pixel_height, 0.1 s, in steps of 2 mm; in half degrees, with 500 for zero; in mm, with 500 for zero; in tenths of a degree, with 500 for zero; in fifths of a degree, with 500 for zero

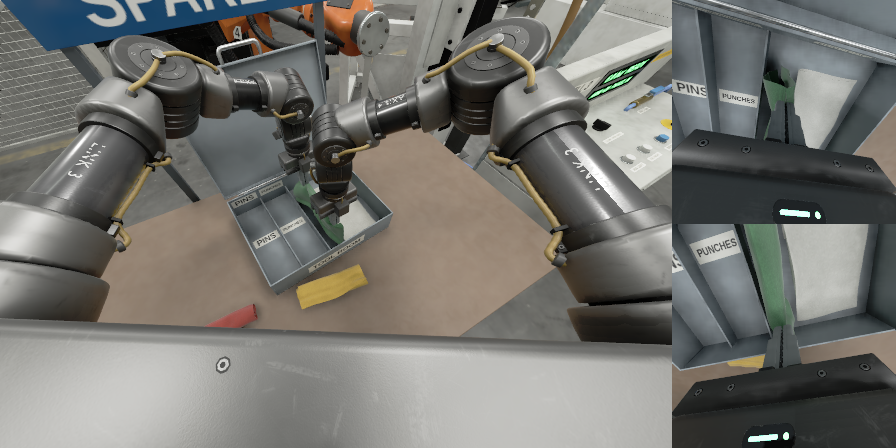R -4 546 355, 1 100 0, 83 -1 55, 1. L -102 553 510, 1 100 1, 83 -1 55, 2. Base. Head 2 58. Camera 1493, 0 85 53, 100 0 0

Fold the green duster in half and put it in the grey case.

R338221463502500498499 L308182461502500497498 B500500500 E501500
